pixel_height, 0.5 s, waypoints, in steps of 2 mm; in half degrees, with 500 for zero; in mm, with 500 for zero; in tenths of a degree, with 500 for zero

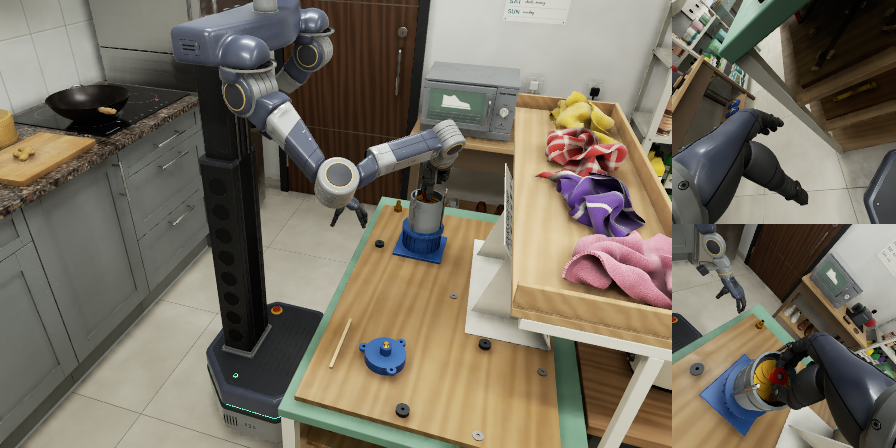R 270 653 1216, 0 100 0, 9 0 100, 21, tips 14 28 125, 24 65 125, 7 64 125, -10 40 66, -21 39 59. L 63 986 1573, 0 100 0, -100 0 1, 96, tips 15 12 123, 21 -106 124, 4 -106 125, -13 -107 122, -28 -104 102. Base. Camera 1655, 1 53 85, 100 -2 0

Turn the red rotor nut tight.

R427191501500613500483t503520494i499491498m499492497r500500495l501500495 L347223334500500500500 B500500500
